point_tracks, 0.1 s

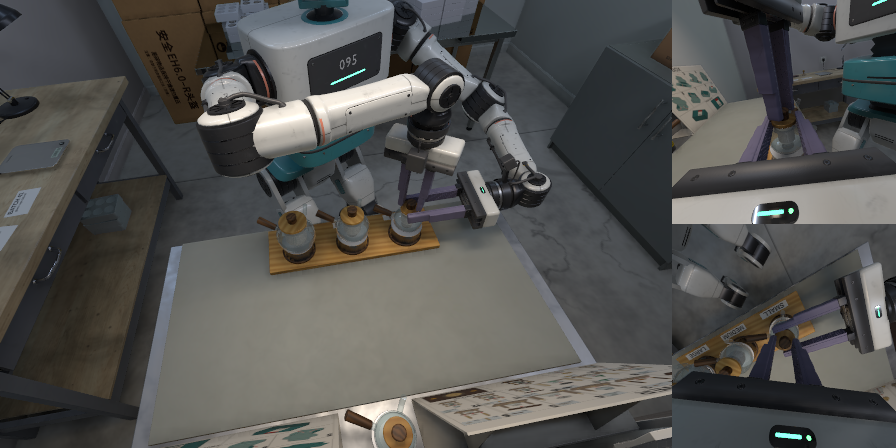R 162 -49 667, 5 61 79, 89 34 -31, 29. L 166 -34 688, -98 16 9, -7 -79 61, 41. Base. Camera 648, -4 -61 -79
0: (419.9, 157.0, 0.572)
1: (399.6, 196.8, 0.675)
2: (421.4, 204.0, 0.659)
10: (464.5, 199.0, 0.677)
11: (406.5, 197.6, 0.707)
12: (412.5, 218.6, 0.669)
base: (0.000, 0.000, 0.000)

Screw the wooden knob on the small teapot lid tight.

0: (420.4, 157.2, 0.571)
1: (399.2, 200.4, 0.668)
2: (422.2, 200.4, 0.665)
10: (464.6, 199.2, 0.677)
11: (406.9, 198.6, 0.705)
12: (412.3, 217.6, 0.671)
